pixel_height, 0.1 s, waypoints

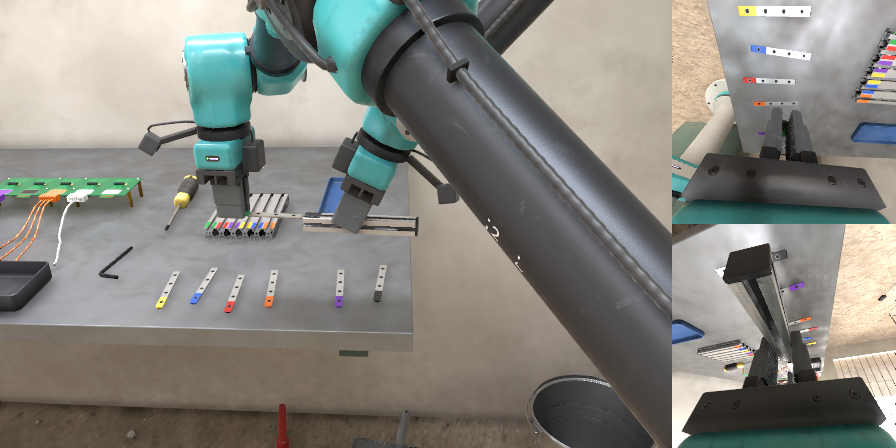R 6 343 756, -41 91 8, -20 0 -98, 20. L -154 339 789, 0 100 0, 20 0 98, 9. Camera 463, -2 42 91, 100 4 0

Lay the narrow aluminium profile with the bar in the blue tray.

R348214121500500500480 L235205125500499500491
